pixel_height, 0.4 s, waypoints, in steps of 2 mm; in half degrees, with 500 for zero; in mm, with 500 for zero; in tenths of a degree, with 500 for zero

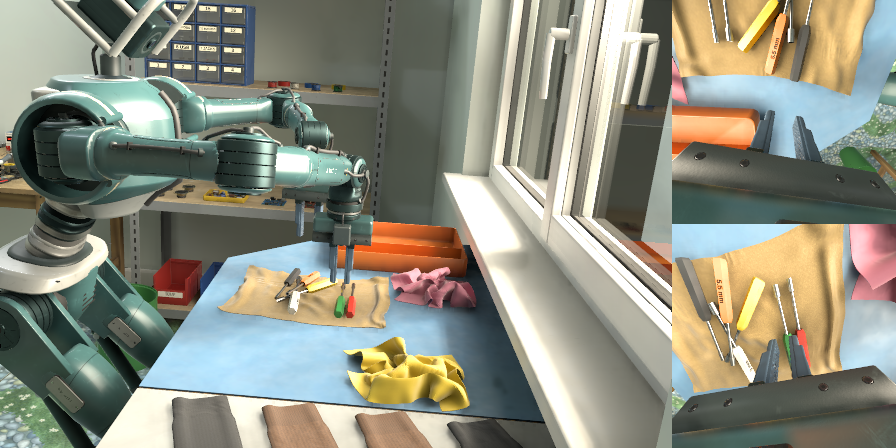R 35 448 1194, 1 100 1, 100 -1 -8, 16. L -36 414 1369, 1 100 0, -97 1 25, 27. Base. Camera 1242, 2 28 96, 100 -6 0

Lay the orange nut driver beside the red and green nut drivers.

R324281401 L309240407500502500500 B500500500
